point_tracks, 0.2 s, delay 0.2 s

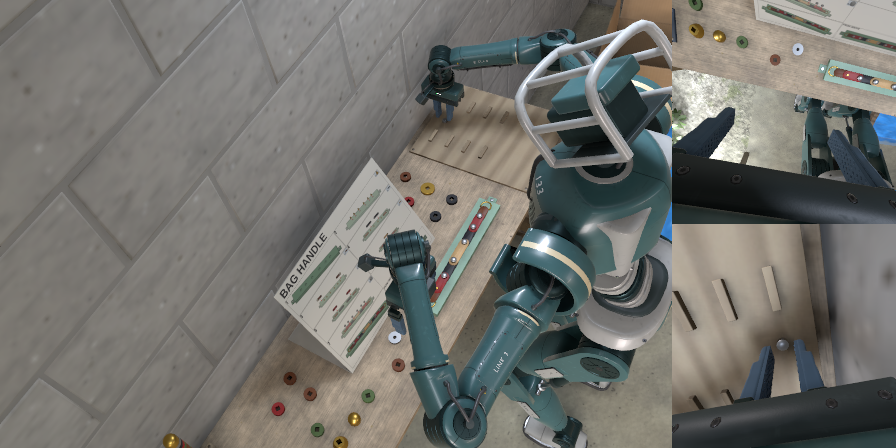R 314 -319 1949, 18 56 81, -83 -36 43, 25. L 158 160 1334, 19 55 81, 53 -75 39, 110. Base. Camera 1493, -19 -55 -81
0: (441.1, 83.3, 1.852)
1: (450.2, 115.5, 1.940)
2: (436.3, 111.1, 1.959)
10: (408.7, 273.6, 1.236)
11: (430.2, 277.6, 1.359)
12: (398.5, 330.0, 1.308)
base: (0.000, 0.000, 0.000)

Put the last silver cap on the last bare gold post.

0: (441.9, 87.8, 1.866)
1: (450.6, 119.6, 1.954)
2: (436.8, 115.1, 1.973)
